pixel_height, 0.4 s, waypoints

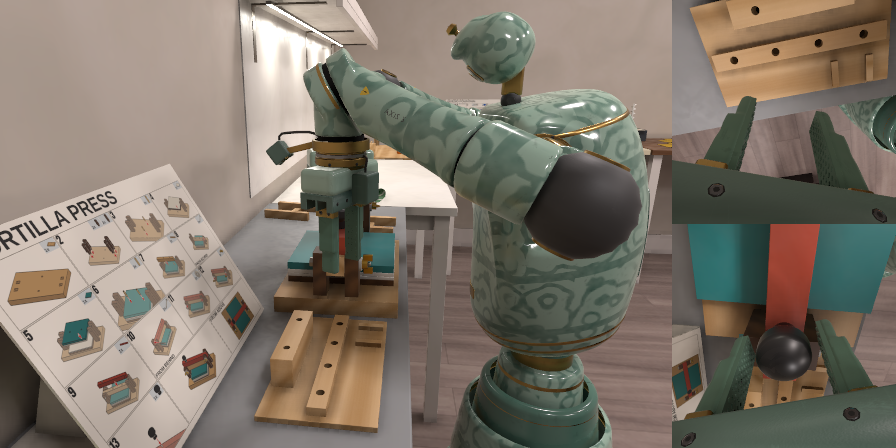R 5 235 832, -1 100 0, 98 1 19, 50. L 7 218 582, 1 100 -1, 54 0 84, 44. Base. Camera 397, 0 29 96, 100 1 0

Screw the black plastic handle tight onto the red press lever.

R338215162501389500500 L341255179 B500500500
